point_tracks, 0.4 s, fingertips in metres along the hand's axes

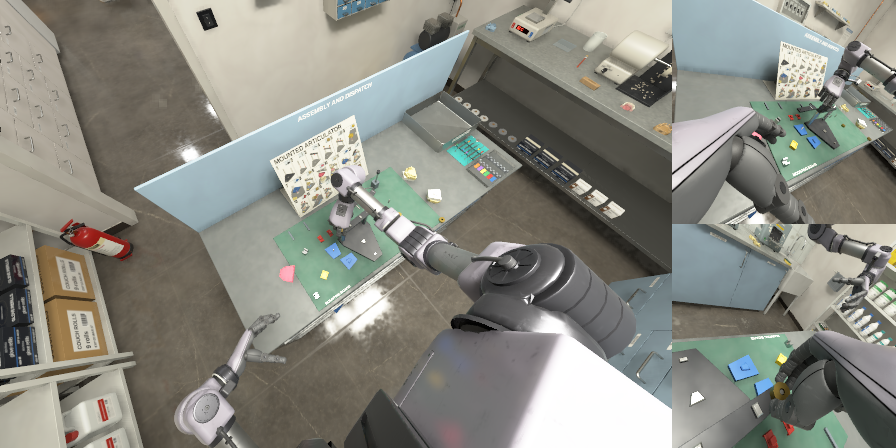R 32 19 884, -1 44 90, -33 85 -42, 20, tips 15 29 124, 22 64 125, 5 64 125, -11 41 64, -27 38 58. L -165 325 641, 82 8 57, 32 76 -57, 96, tips 15 12 123, 26 -105 124, 5 -106 125, -16 -106 122, -40 -102 103. Base. Head -48 66. Camera 962, 0 -41 -91
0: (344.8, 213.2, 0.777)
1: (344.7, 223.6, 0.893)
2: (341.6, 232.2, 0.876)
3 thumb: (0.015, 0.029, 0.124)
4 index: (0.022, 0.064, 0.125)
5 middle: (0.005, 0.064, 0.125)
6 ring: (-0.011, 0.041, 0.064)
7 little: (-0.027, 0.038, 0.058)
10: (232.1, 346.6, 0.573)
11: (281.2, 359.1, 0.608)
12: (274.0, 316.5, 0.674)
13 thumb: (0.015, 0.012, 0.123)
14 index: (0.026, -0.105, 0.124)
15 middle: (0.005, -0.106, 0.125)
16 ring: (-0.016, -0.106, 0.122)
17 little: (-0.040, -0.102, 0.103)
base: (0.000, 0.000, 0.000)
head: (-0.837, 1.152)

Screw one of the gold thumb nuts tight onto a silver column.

0: (344.9, 213.3, 0.777)
1: (344.4, 225.3, 0.890)
2: (342.0, 230.5, 0.879)
3 thumb: (0.016, 0.041, 0.121)
4 index: (0.022, 0.058, 0.123)
5 middle: (0.005, 0.057, 0.122)
6 ring: (-0.011, 0.041, 0.059)
7 little: (-0.027, 0.038, 0.055)
10: (232.1, 346.5, 0.573)
11: (281.2, 358.9, 0.608)
12: (274.0, 316.4, 0.674)
